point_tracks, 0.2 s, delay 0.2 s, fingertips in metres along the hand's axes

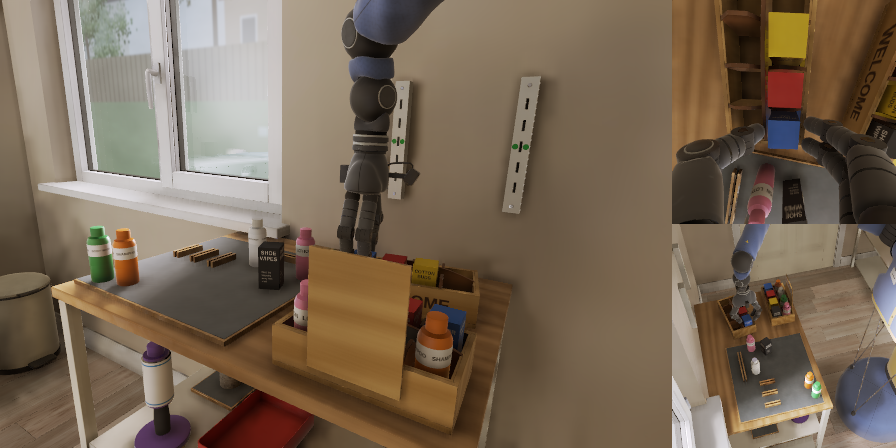R 50 50 668, -4 97 25, -34 22 -91, 50, tips 0 -37 177, 15 35 178, -15 35 178. Base. Camera 300, 4 -97 -24
0: (366.7, 184.6, 0.639)
1: (367.7, 245.5, 0.700)
2: (357.1, 256.5, 0.636)
3 thumb: (0.000, -0.037, 0.177)
4 index: (0.015, 0.035, 0.178)
5 middle: (-0.015, 0.035, 0.178)
base: (0.000, 0.000, 0.000)

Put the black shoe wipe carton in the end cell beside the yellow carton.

0: (358.1, 163.8, 0.633)
1: (359.2, 226.9, 0.695)
2: (348.6, 236.4, 0.630)
